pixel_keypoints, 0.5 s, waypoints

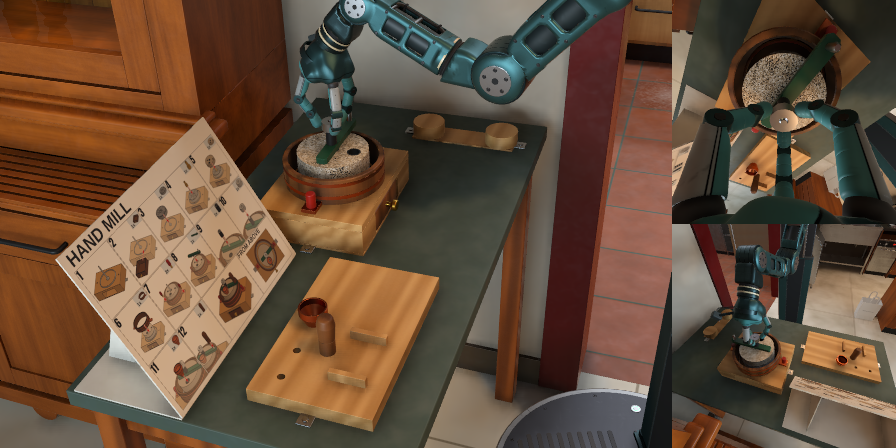R -10 -189 1662, 6 82 57, 96 11 -25, 32, tips 0 -25 152, 21 12 153, -21 12 152. Base. Camera 1785, -6 -82 -57

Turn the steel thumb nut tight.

R489256500482355487505337514t500498499i502501499m499501499
